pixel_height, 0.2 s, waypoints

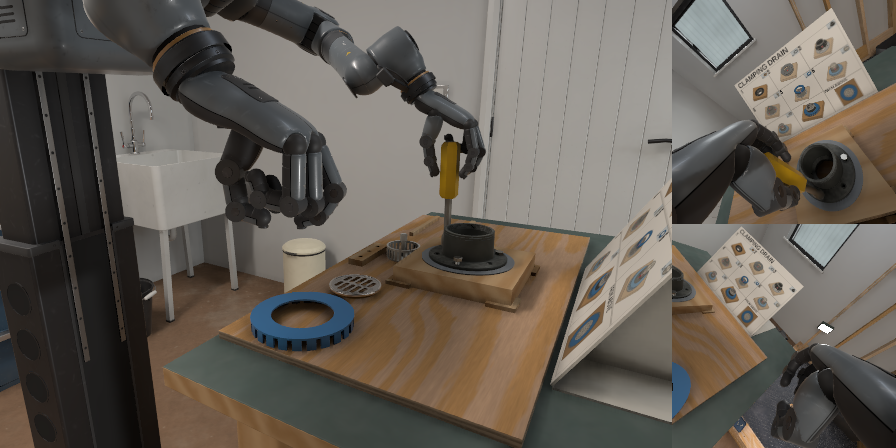R -48 114 390, 1 100 0, 96 -1 -27, 9, tips 17 29 107, 25 64 109, 6 44 75, -13 40 67. L 197 126 800, 1 100 -1, -94 1 33, 33, tips 17 -22 123, 26 -71 124, 6 -71 125, -13 -40 67. Base. Camera 319, 0 27 96, 100 0 0

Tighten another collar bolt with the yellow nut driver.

R281229204500501500501t500500500i500501500m500500500r500500500 L450168193499425500501t500500500i499500500m500498500r500500499 B500500500
